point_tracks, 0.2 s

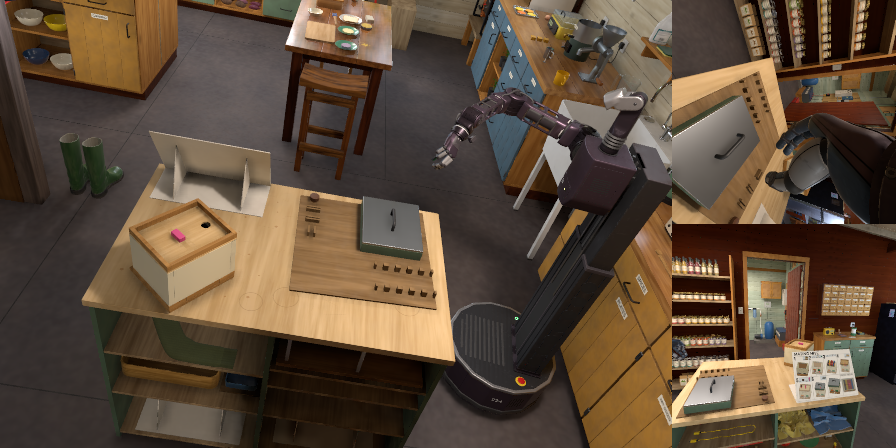R 358 -224 1911, -74 47 48, -4 68 -73, 30, tips 13 18 105, 20 61 105, 6 61 105, -8 33 56, -18 33 50. Base. Camera 1327, 17 -74 -65
0: (462.8, 142.9, 1.852)
1: (433.7, 156.8, 1.929)
2: (435.0, 165.2, 1.892)
3: (0.013, 0.018, 0.105)
4: (0.020, 0.061, 0.105)
5: (0.006, 0.061, 0.105)
6: (-0.008, 0.033, 0.056)
7: (-0.018, 0.033, 0.050)
base: (0.000, 0.000, 0.000)

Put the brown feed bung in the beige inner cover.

0: (462.8, 142.7, 1.853)
1: (433.7, 156.7, 1.929)
2: (435.0, 165.0, 1.893)
3: (0.013, 0.017, 0.105)
4: (0.020, 0.061, 0.106)
base: (0.006, -0.032, 0.026)
